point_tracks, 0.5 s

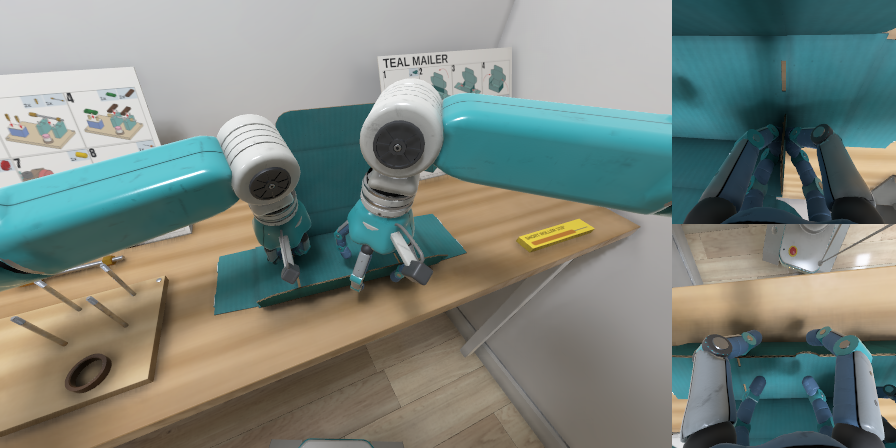R 54 61 372, -3 69 72, -87 -38 32, 67, tips 0 -40 123, 40 0 123, 0 40 123, -40 0 123. L -81 42 432, -1 50 87, -48 76 -44, 1, tips 0 8 120, 6 0 123, 0 -6 122, -9 0 122. Base. Head 1 43. Camera 1170, 0 -73 -68
0: (383.5, 204.5, 0.286)
1: (396.2, 274.9, 0.359)
2: (344.9, 250.9, 0.386)
3: (0.000, -0.040, 0.123)
4: (0.040, 0.000, 0.123)
5: (0.000, 0.040, 0.123)
6: (-0.040, 0.000, 0.123)
10: (276.2, 209.8, 0.328)
11: (286.6, 251.0, 0.428)
12: (293.2, 241.7, 0.437)
13: (0.000, 0.008, 0.120)
14: (0.006, 0.000, 0.123)
15: (0.000, -0.006, 0.122)
16: (-0.009, 0.000, 0.122)
base: (0.000, 0.000, 0.000)
head: (0.014, 0.755)

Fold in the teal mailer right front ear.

0: (436.7, 175.5, 0.271)
1: (432.5, 252.3, 0.350)
2: (376.2, 230.4, 0.368)
4: (0.041, 0.000, 0.123)
5: (0.000, 0.041, 0.123)
6: (-0.041, 0.000, 0.123)
10: (277.2, 214.7, 0.338)
11: (287.2, 254.2, 0.437)
12: (293.3, 245.4, 0.446)
13: (0.000, 0.003, 0.117)
14: (-0.010, 0.000, 0.113)
15: (0.000, 0.009, 0.113)
16: (0.006, 0.000, 0.114)
head: (0.012, 0.754)
